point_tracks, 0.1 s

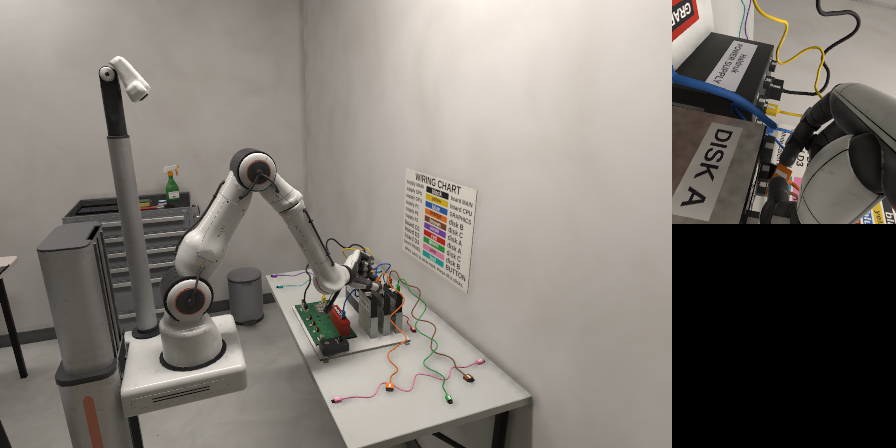R 151 203 1492, 85 29 43, -29 -42 86, 6, tips 27 46 156, 26 83 157, 9 64 89, -14 61 79, -31 60 72. Base. Camera 814, -1 -96 -29
0: (349.1, 271.6, 1.440)
1: (378.5, 281.6, 1.481)
2: (375.7, 277.7, 1.504)
3: (0.027, 0.046, 0.156)
4: (0.026, 0.083, 0.157)
5: (0.009, 0.064, 0.089)
6: (-0.014, 0.061, 0.079)
7: (-0.031, 0.060, 0.072)
base: (0.000, 0.000, 0.000)

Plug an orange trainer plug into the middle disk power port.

0: (348.9, 274.2, 1.441)
1: (377.9, 283.8, 1.485)
2: (375.8, 280.7, 1.502)
3: (0.031, 0.070, 0.143)
4: (0.029, 0.064, 0.146)
